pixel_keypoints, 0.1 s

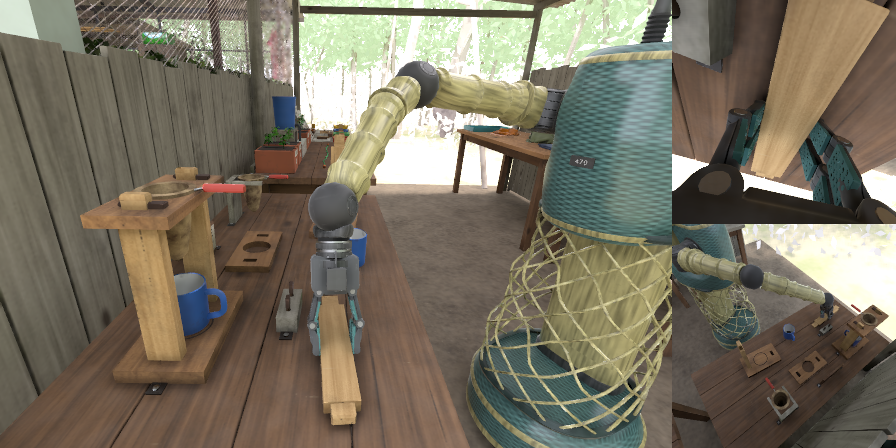R -1 201 588, 2 100 -1, 100 -2 9, 53. Base. Camera 1187, 2 -93 -36

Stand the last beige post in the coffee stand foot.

R497554489480659489516656488 B500500500
